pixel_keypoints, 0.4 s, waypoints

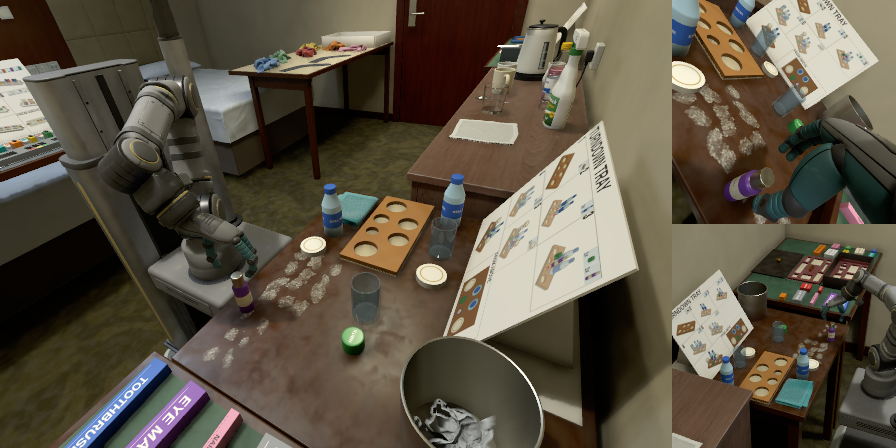R -177 72 560, 6 81 58, 97 9 -23, 53, tips 13 7 104, 17 72 105, 3 72 105. Base. Camera 481, -7 -81 -58

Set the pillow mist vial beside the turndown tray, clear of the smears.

R382490522386571516416577521t500506500i500495500m500495500 B500500500
